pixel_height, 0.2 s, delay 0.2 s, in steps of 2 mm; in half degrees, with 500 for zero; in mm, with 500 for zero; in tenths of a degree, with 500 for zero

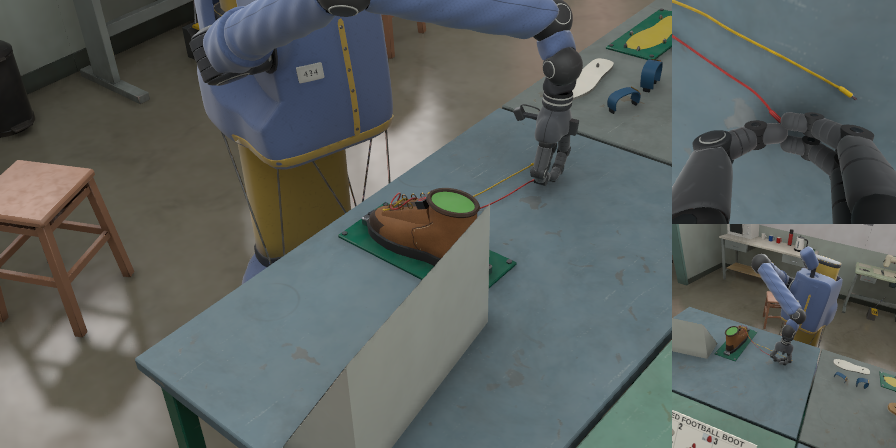R 354 1091 1593, -8 100 -3, 50 7 86, 0, tips 0 -7 158, 15 6 160, -15 6 160. Base. Camera 1911, -5 59 80, 100 9 0

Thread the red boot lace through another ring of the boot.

R553180403503507491500t500501500i500498499m500498499 B500500500
